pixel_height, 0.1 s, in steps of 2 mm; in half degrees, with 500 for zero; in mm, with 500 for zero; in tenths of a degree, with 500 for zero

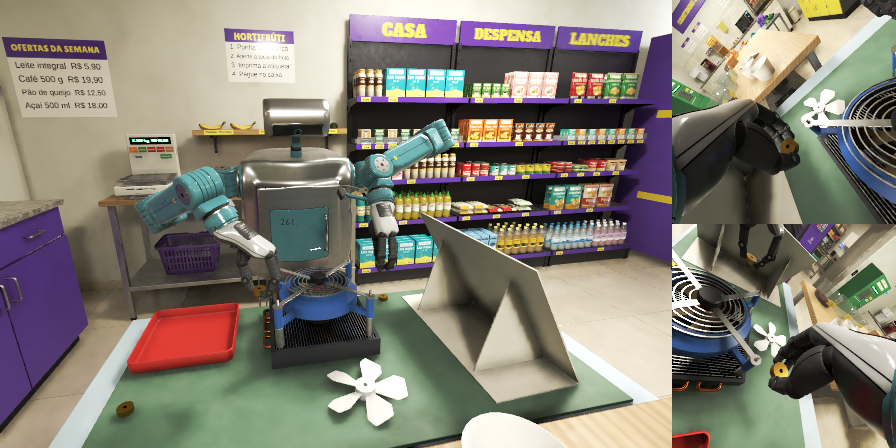R -153 308 604, 0 100 0, 94 1 -33, 19, tips 15 30 124, 25 63 125, 6 65 125. L 103 307 725, 0 100 -1, -21 1 98, 19, tips 15 -29 124, 25 -64 125, 6 -63 125. Base. Camera 1291, 0 28 96, 100 1 0

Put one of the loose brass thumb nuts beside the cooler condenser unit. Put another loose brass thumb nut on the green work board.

R249297483500514500485t502520493i498488496m500491496 L388254492501500500485t502479493i498511496m500509497 B500500500
